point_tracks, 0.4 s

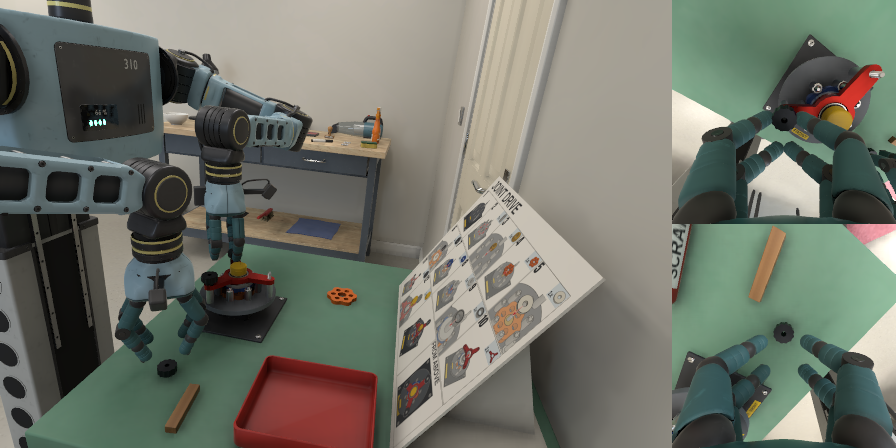R -239 163 542, -9 93 34, -92 6 -38, 33, tips 19 -25 131, 19 25 131, -19 24 131, -19 -24 131. L -203 50 704, -9 93 34, 39 35 -85, 21, tips 18 19 131, 19 -18 131, -19 -8 128, -19 8 128. Base. Camera 403, 9 -94 -34
0: (158.4, 262.3, 0.501)
1: (184.8, 336.1, 0.552)
2: (143.6, 342.5, 0.532)
3: (0.019, -0.025, 0.131)
4: (0.019, 0.025, 0.131)
5: (-0.019, 0.024, 0.131)
6: (-0.019, -0.024, 0.131)
10: (223.1, 186.9, 0.663)
11: (225.4, 255.3, 0.686)
12: (222.2, 246.0, 0.721)
13: (0.018, 0.019, 0.131)
14: (0.019, -0.018, 0.131)
15: (-0.019, -0.008, 0.128)
16: (-0.019, 0.008, 0.128)
base: (0.000, 0.000, 0.000)

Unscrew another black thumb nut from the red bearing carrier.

0: (158.8, 262.0, 0.501)
1: (185.1, 335.9, 0.553)
2: (143.9, 342.3, 0.532)
6: (-0.019, -0.023, 0.131)
10: (226.5, 184.3, 0.678)
11: (216.9, 251.1, 0.698)
12: (236.7, 242.6, 0.740)
13: (0.018, 0.023, 0.131)
14: (0.019, -0.023, 0.131)
15: (-0.019, -0.012, 0.127)
16: (-0.019, 0.012, 0.128)
